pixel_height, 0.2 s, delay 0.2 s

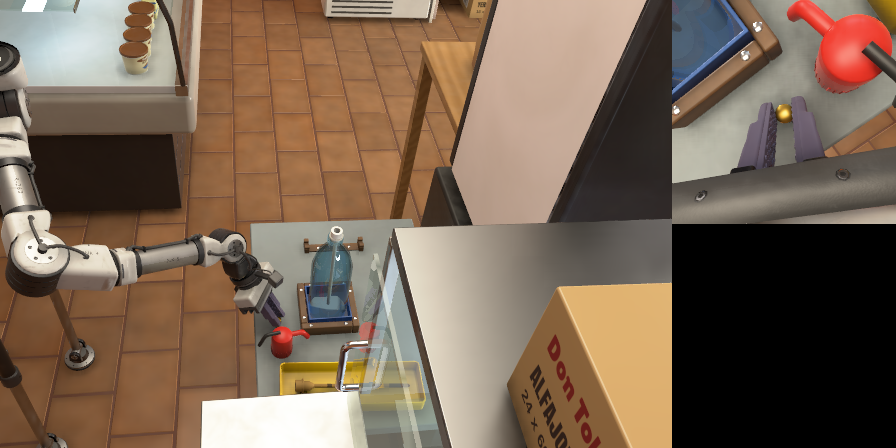R -37 1163 855, 49 86 -15, -30 1 -96, 16. Camera 1196, 6 71 71, 100 -8 0

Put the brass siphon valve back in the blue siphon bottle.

R276303079500500500496
